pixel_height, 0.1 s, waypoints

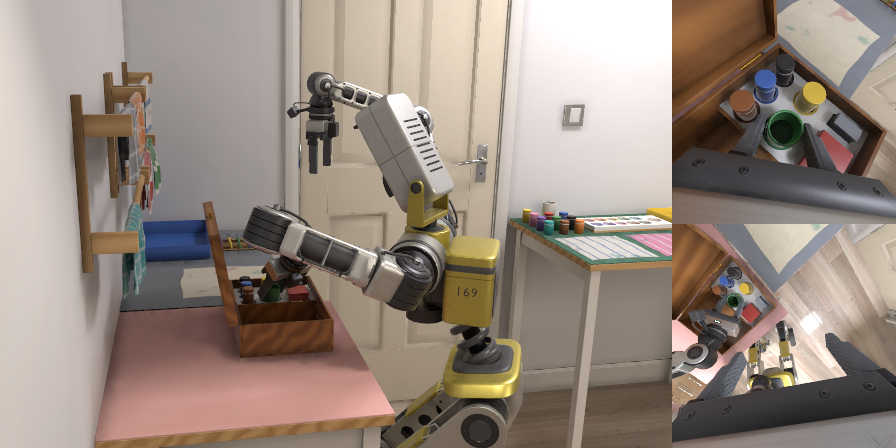R -35 339 1902, 0 100 0, 27 0 96, 110. L -152 637 1761, -44 76 48, 73 0 68, 50. Base. Camera 716, 0 25 97, 100 -2 0

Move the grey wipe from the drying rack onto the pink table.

R320164377 L270284094 B500500500
